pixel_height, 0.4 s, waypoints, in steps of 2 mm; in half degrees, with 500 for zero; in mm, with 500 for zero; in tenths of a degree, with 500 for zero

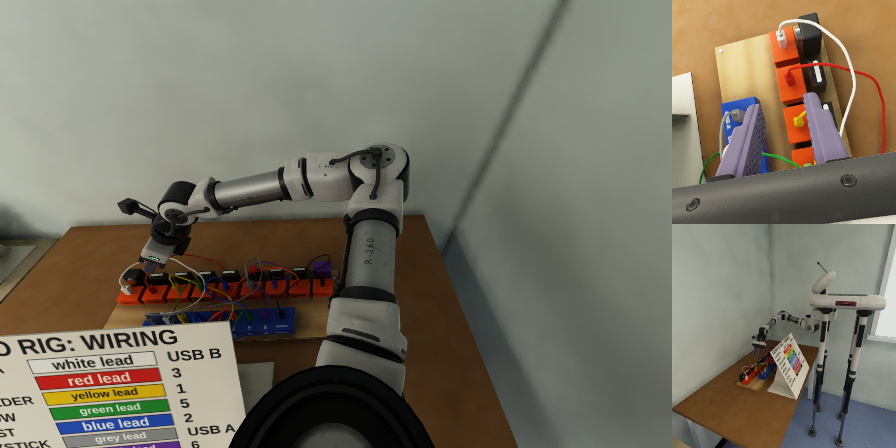R -425 492 354, -63 78 -2, -4 0 100, 33. Base. Camera 1482, 0 72 69, 100 0 0

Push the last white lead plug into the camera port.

R195258498500500500547 B500500500
